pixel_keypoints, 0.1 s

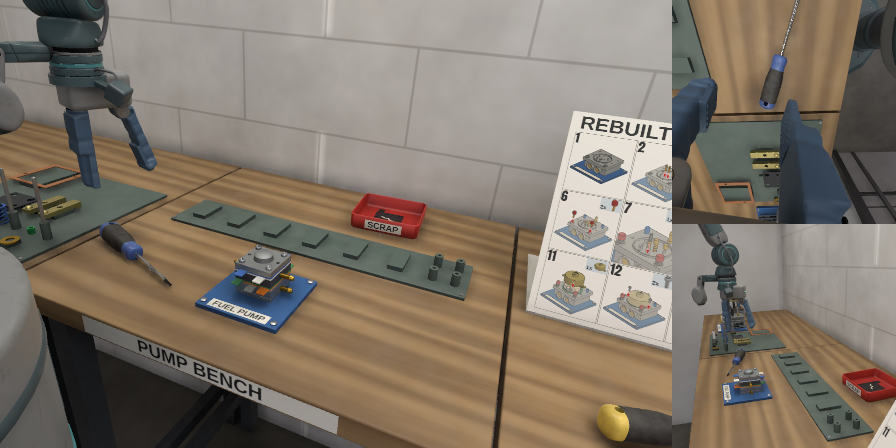R -353 -69 651, -8 90 43, -65 28 -70, 70. Base. Camera 372, 7 -90 -43

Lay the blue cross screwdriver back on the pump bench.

done
